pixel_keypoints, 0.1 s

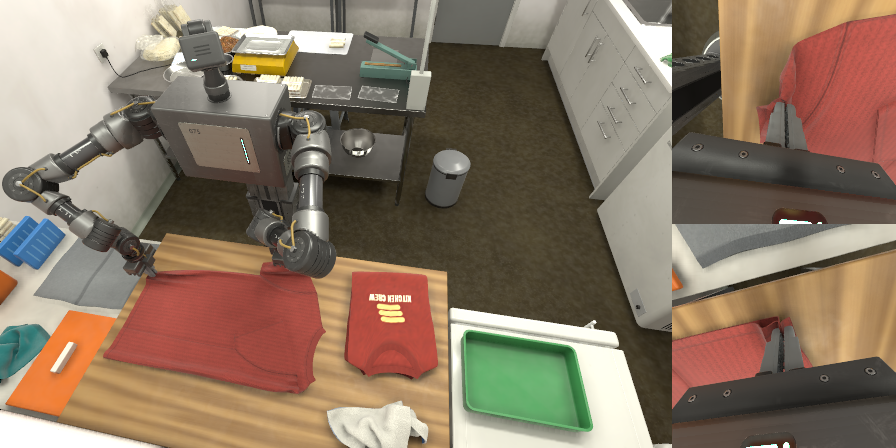R -684 181 1286, 3 61 79, 18 -79 59, 4. L -172 145 1240, 3 61 79, -19 78 -59, 2. Base. Camera 1143, -3 -61 -79

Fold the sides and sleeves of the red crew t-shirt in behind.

R299546491312578489317566494 L443534472449564476449561471 B500500500
